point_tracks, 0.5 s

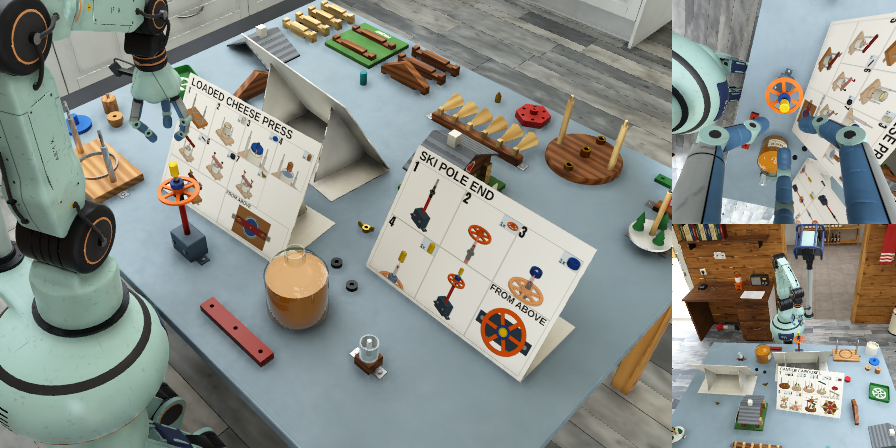R -333 -184 1375, 1 72 70, 82 -40 40, 39, tips 0 -28 147, 24 14 147, -24 14 147. Base. Camera 1169, 0 -72 -70
0: (153.5, 76.5, 1.291)
1: (150.9, 134.6, 1.363)
2: (178.8, 124.2, 1.387)
3: (0.000, -0.028, 0.147)
4: (0.024, 0.014, 0.147)
5: (-0.024, 0.014, 0.147)
base: (0.000, 0.000, 0.000)

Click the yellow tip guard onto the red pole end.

0: (153.1, 73.5, 1.287)
1: (150.2, 132.1, 1.358)
2: (178.4, 121.7, 1.383)
4: (0.024, 0.014, 0.146)
5: (-0.024, 0.014, 0.146)
